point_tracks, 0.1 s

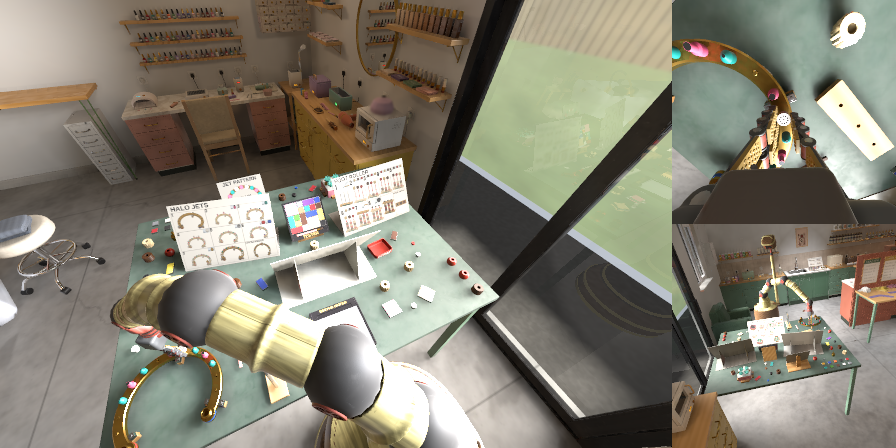R -520 414 822, -1 70 72, 11 -71 69, 19. Base. Camera 950, 0 -70 -72
0: (161.7, 333.2, 0.736)
1: (176.4, 353.0, 0.809)
2: (182.8, 340.6, 0.836)
base: (0.000, 0.000, 0.000)

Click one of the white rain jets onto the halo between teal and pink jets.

0: (164.3, 335.1, 0.746)
1: (180.1, 351.5, 0.825)
2: (183.3, 345.2, 0.839)
